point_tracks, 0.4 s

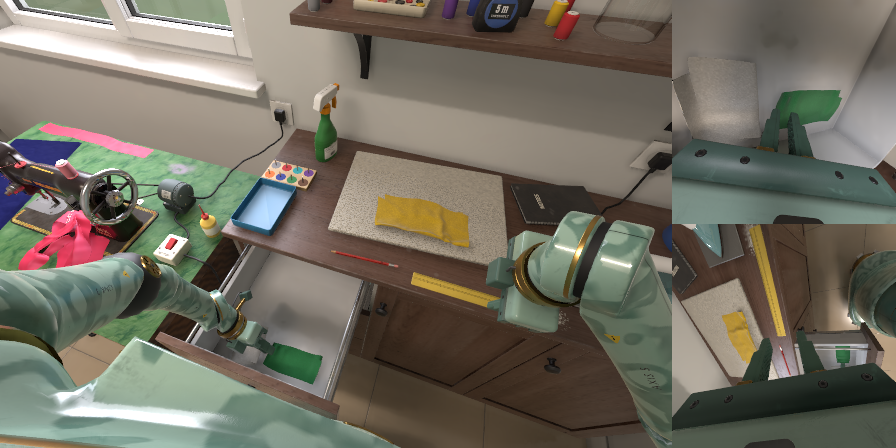R 248 102 461, 11 34 94, -30 91 -29, 35. L -185 336 814, 49 66 57, 80 -9 -59, 13. Base. Head 20 52. Camera 1454, 0 -62 -79
0: (539.8, 276.9, 0.349)
1: (500.8, 273.0, 0.469)
2: (495.6, 308.2, 0.453)
10: (236.1, 327.1, 0.746)
11: (270.4, 348.9, 0.804)
12: (262.2, 347.0, 0.823)
base: (0.000, 0.000, 0.000)
head: (0.350, 0.906)

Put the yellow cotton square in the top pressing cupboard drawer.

0: (539.6, 276.9, 0.348)
1: (500.7, 273.0, 0.469)
2: (495.5, 308.2, 0.453)
10: (230.0, 323.1, 0.736)
11: (265.1, 345.5, 0.794)
12: (257.0, 343.7, 0.814)
base: (0.000, 0.000, -0.001)
head: (0.349, 0.906)
